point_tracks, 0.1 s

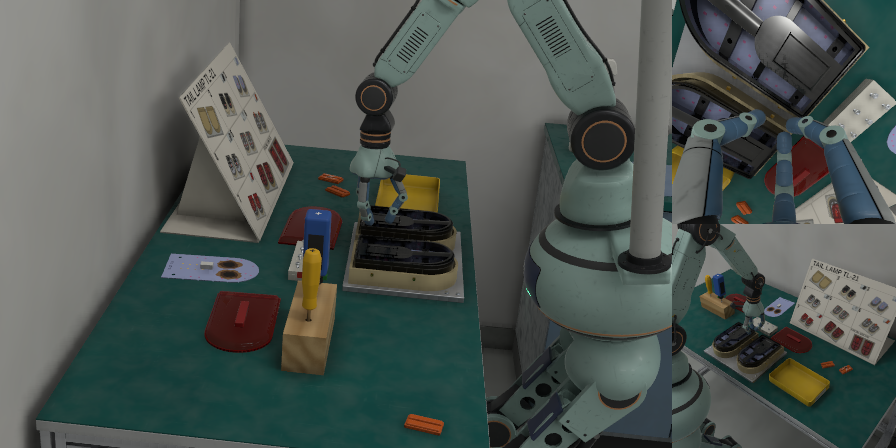R 74 -16 1956, -2 93 37, -100 -1 -1, 21, tips 0 -33 147, 10 6 147, -10 6 147. Base. Camera 871, 6 -91 -40
0: (373.6, 158.0, 1.912)
1: (382.0, 215.3, 1.956)
2: (361.4, 215.0, 1.956)
3: (0.000, -0.033, 0.147)
4: (0.010, 0.006, 0.147)
5: (-0.010, 0.006, 0.147)
base: (0.000, 0.000, 0.000)

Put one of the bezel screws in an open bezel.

0: (363.3, 159.9, 1.900)
1: (372.5, 216.5, 1.949)
2: (352.5, 218.4, 1.938)
3: (0.000, -0.032, 0.147)
4: (0.011, 0.006, 0.147)
